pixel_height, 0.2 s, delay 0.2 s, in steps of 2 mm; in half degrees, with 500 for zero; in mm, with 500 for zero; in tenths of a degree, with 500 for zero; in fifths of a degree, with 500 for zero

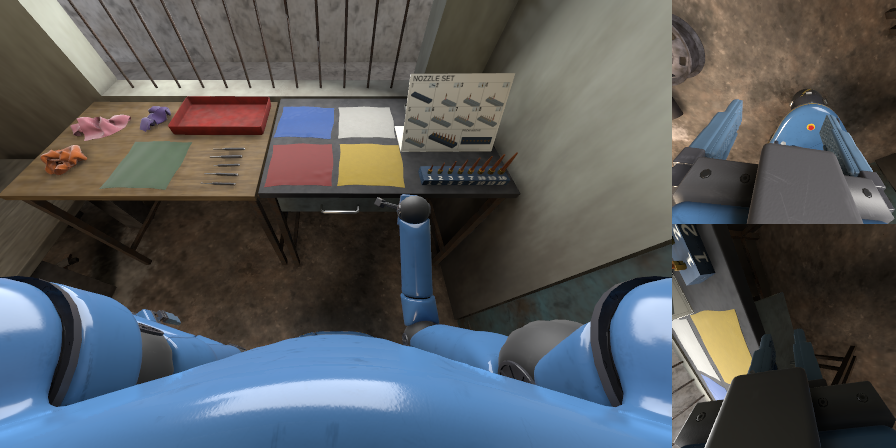R 239 649 459, 17 81 56, -10 58 -81, 25. L -549 773 80, 0 100 0, 71 0 71, 94. Base. Head 0 58. Camera 1547, 0 85 53, 100 0 0

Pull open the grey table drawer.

R381212433508491503500 L159333387 B500500500
